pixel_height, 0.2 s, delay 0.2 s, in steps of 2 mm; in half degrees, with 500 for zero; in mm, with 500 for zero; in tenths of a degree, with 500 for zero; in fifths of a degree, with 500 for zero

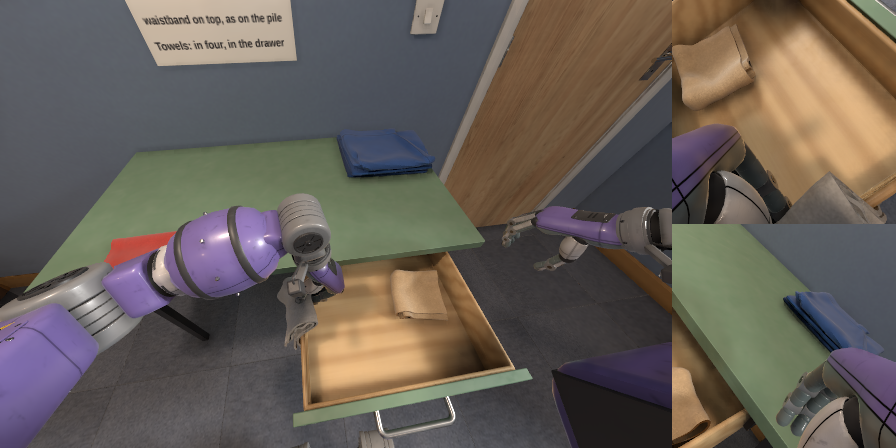R 377 374 252, -4 100 8, -55 -9 83, 50, tips 15 14 124, 21 79 125, 4 80 126, -12 80 122. L -58 463 193, -52 85 -8, -84 -53 -13, 5, tips 15 -30 126, 19 -50 125, 4 -50 126, -13 -47 122. Base. Head -9 49. Camera 1246, 0 75 66, 100 0 0

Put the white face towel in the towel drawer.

R524251436500500500501t500500500i500500500m500500500r500500500 L324299381499500511495t503473491i500513495m501508496r500500500 B500500500 E500500
